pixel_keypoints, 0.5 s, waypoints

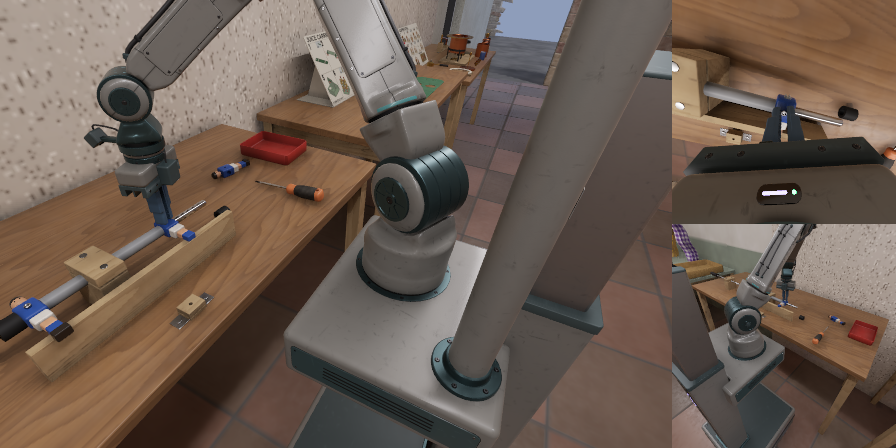R -327 -16 668, -4 81 59, 12 -58 81, 8. Base. Camera 490, 3 -80 -59

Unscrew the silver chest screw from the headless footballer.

R310399499325491502330482496 B500500500
